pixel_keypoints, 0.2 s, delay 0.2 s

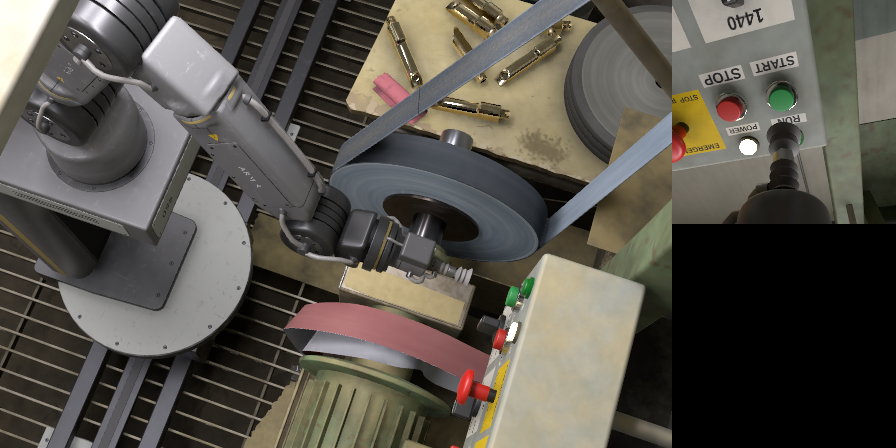R 161 66 1083, 94 35 -2, 34 -89 30, 40. Camera 2164, -1 -32 -95

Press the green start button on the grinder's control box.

R548541508634620499648553500
